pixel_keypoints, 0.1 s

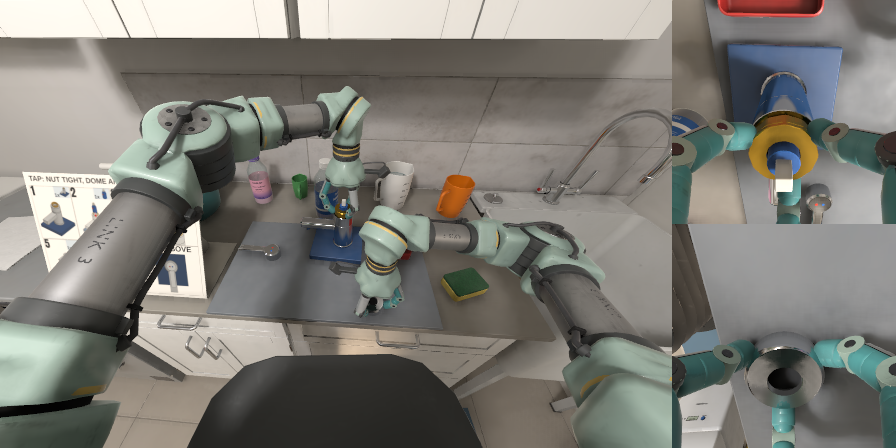R 87 188 540, 0 74 68, 63 -53 57, 47, tips 0 -31 145, 27 16 146, -28 16 146. L 22 -42 600, 0 74 68, 40 62 -67, 40, tips 0 27 145, 22 -18 145, -27 -11 146. Base. Head -1 42. Camera 530, 0 -74 -68

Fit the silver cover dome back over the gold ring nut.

R541571499529627507540603492t500530486i462478475m539478475 L509414498509482505506467492t500471485i466524475m542516473 B500500500
